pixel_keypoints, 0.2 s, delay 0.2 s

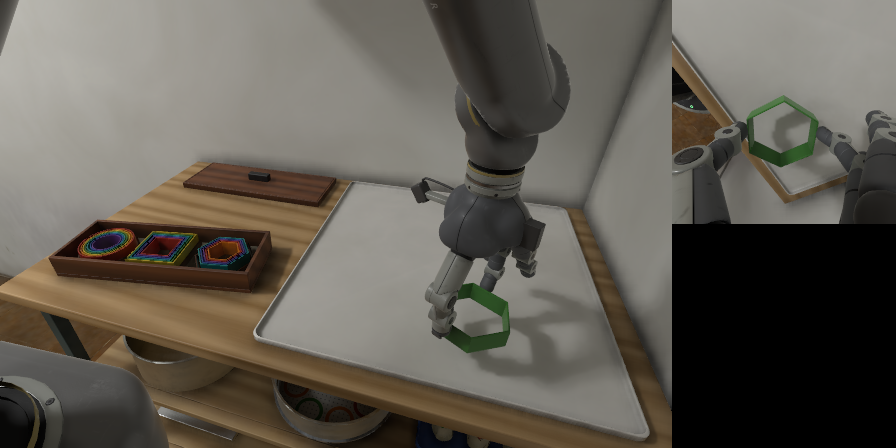R 184 104 526, 4 83 55, 74 -39 54, 92, tips 0 -61 176, 30 111 168, 0 54 178, -30 114 166. Base. Camera 458, -2 -85 -53

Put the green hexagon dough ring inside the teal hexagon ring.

R576453543545583551591541525t500505500i500492505m500493500r500497502 B500500500
